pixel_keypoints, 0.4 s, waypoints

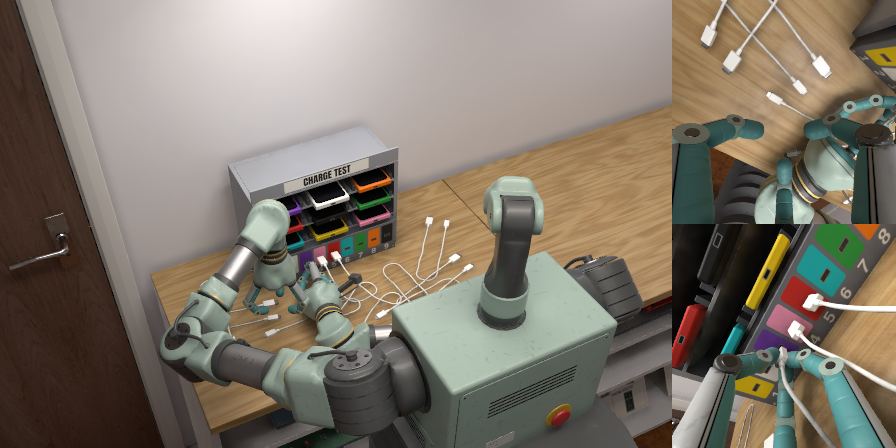R -59 108 1713, -27 -54 79, 9 81 58, 3, tips 0 -13 145, 5 6 144, -5 6 144. L -119 174 1580, 4 75 66, 0 -66 75, 48, tips 0 32 133, 28 -16 133, -28 -15 133. Base. Camera 1253, -3 -75 -66

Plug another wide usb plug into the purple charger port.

R484608509469546503472574514t500531478i468479466m532478465 L438561500444602501442641498t500500501i500500500m500500500 B500500500
